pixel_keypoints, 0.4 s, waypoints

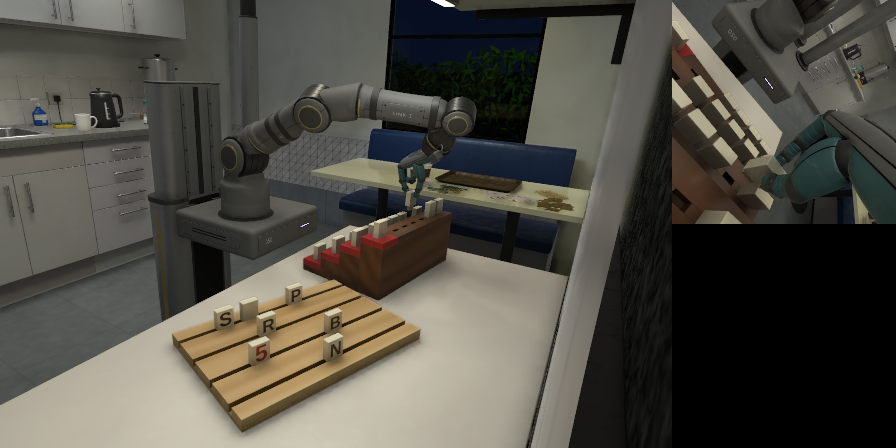R 180 -77 1027, 9 88 47, -76 -25 60, 4, tips 13 27 105, 13 50 106, 6 37 61. Base. Camera 1274, 4 -95 -32

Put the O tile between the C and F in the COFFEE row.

R572400512575471513570469509t500502499i500498499m500500500 B500500500
